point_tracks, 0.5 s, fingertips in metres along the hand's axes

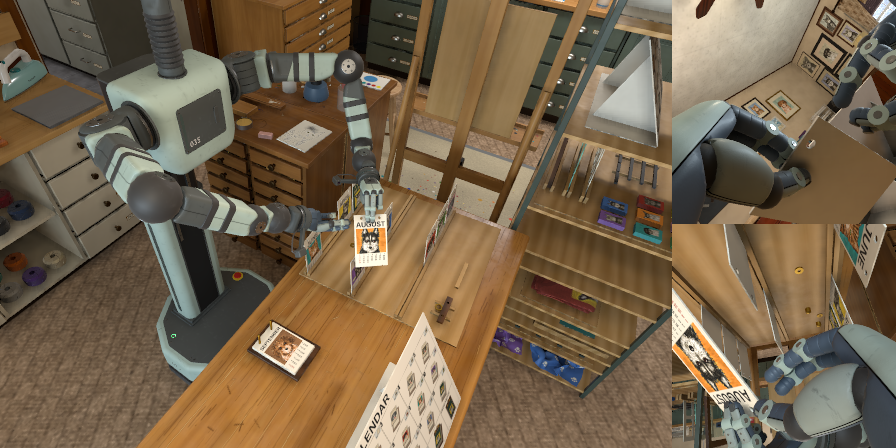R 25 -1 1108, 99 -5 12, -11 9 99, 13, tips 13 27 104, 20 53 105, 5 52 105, -8 34 56. L 89 -13 1121, 6 99 -9, -11 9 99, 0, tips 13 -33 104, 20 -44 105, 7 -41 105, -9 -36 47. Base. Camera 1048, 4 -71 -71
0: (297.8, 224.9, 1.094)
1: (345.4, 222.0, 1.091)
2: (343.7, 223.2, 1.124)
3 thumb: (0.013, 0.027, 0.104)
4 index: (0.020, 0.053, 0.105)
5 middle: (0.005, 0.052, 0.105)
6 ring: (-0.008, 0.034, 0.056)
10: (366.1, 172.6, 1.131)
11: (368.6, 218.4, 1.131)
12: (370.0, 217.6, 1.111)
13 thumb: (0.013, -0.033, 0.104)
14 index: (0.020, -0.044, 0.105)
15 middle: (0.007, -0.041, 0.105)
16 ring: (-0.009, -0.036, 0.047)
base: (0.000, 0.000, 0.000)

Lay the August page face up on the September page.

0: (305.0, 223.2, 1.073)
1: (353.0, 221.4, 1.089)
2: (349.0, 221.2, 1.121)
5 middle: (0.005, 0.053, 0.105)
6 ring: (-0.008, 0.034, 0.055)
10: (366.2, 172.6, 1.131)
11: (368.7, 218.4, 1.131)
12: (370.2, 217.6, 1.111)
13 thumb: (0.012, -0.046, 0.099)
14 index: (0.019, -0.039, 0.103)
15 middle: (0.004, -0.032, 0.100)
